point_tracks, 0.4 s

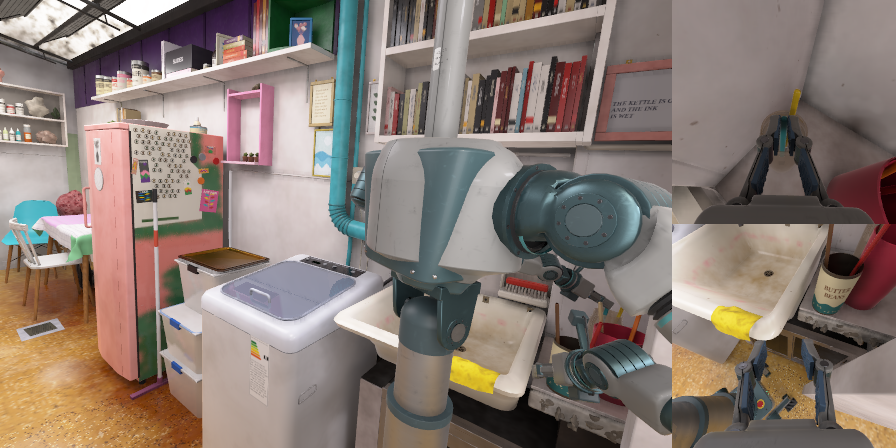R 445 308 668, 14 45 88, 97 9 -20, 45. L 826 241 1002, 86 51 8, 1 15 -99, 9. Base. Camera 539, 6 -99 -16
0: (582.7, 370.3, 0.562)
1: (534.4, 370.3, 0.675)
2: (569.7, 376.1, 0.662)
10: (572.3, 282.2, 0.992)
11: (607.4, 303.3, 0.988)
12: (599.6, 299.6, 1.017)
base: (0.000, 0.000, 0.000)

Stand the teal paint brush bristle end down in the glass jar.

0: (582.8, 370.3, 0.562)
1: (534.4, 370.3, 0.675)
2: (569.8, 376.2, 0.662)
10: (571.9, 284.7, 0.994)
11: (605.7, 305.1, 0.994)
12: (600.3, 302.5, 1.014)
